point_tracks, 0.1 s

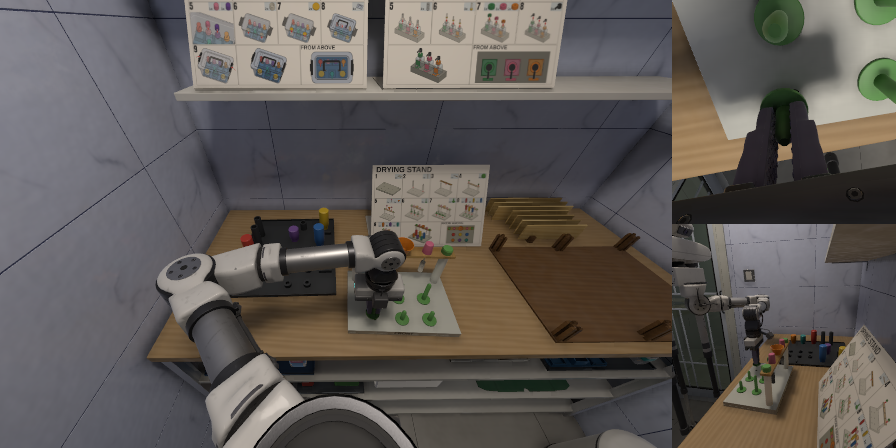R 100 223 610, -1 76 65, 100 1 0, 11. Base. Camera 635, 0 -76 -65
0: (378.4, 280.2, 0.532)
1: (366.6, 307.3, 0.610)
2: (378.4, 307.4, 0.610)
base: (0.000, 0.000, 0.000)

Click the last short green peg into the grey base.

0: (381.3, 281.5, 0.532)
1: (371.7, 308.3, 0.610)
2: (379.3, 308.5, 0.610)
